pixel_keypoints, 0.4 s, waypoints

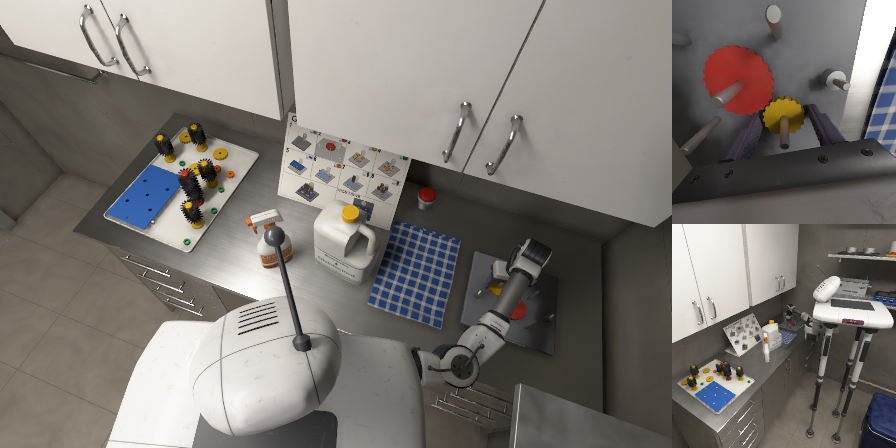R 504 193 1176, -3 52 85, -98 -18 7, 65. Base. Camera 1124, 3 -53 -85

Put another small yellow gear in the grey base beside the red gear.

R683546447678575455648568450 B500500500
